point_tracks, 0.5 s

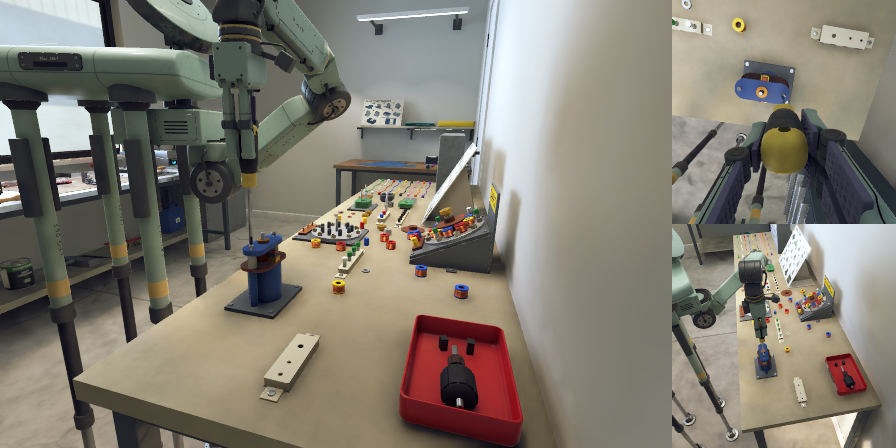R -147 -127 599, -1 96 26, -17 26 -95, 31. Base. Camera 331, 1 -96 -26
0: (240.7, 65.6, 0.567)
1: (251.0, 144.0, 0.623)
2: (238.4, 145.8, 0.575)
base: (0.000, 0.000, 0.000)

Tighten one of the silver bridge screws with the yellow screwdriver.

0: (241.3, 70.5, 0.569)
1: (244.2, 148.4, 0.620)
2: (246.7, 150.1, 0.582)
